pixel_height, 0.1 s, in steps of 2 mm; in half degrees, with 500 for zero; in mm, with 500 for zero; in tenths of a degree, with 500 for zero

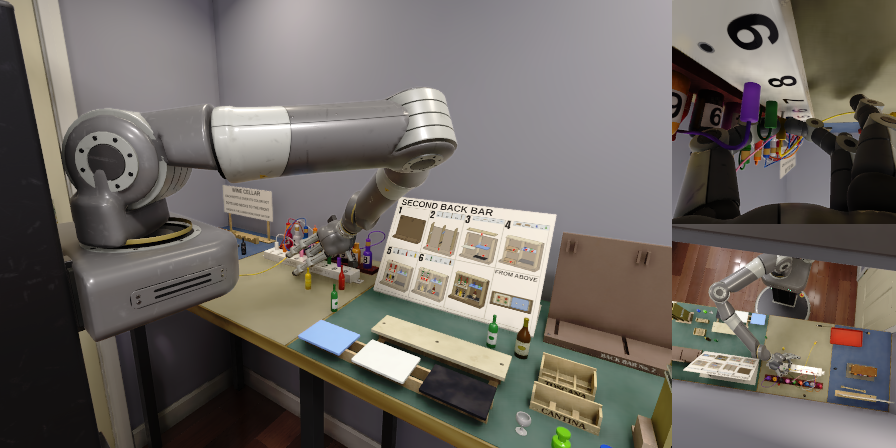R -48 368 1025, -44 67 60, -81 -1 -58, 4, tips 0 -17 159, 30 94 176, 0 11 161, -30 94 176. Base. Camera 1275, 0 25 97, 100 -1 0

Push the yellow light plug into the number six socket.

R319257452500500500496t500517489i500500500m500474482r500499500 B500500500
